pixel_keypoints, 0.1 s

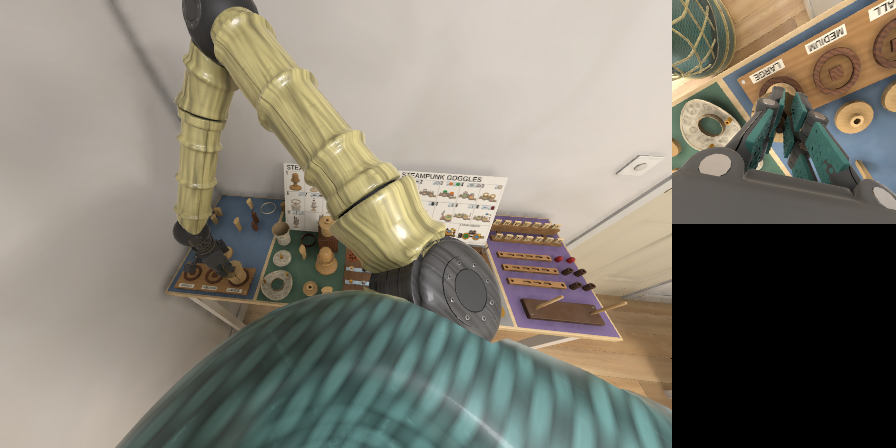R -398 161 804, 1 61 79, -65 -60 47, 11. Base. Camera 848, 0 -61 -79

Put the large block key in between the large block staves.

R374541503391569506388563500 B500500500
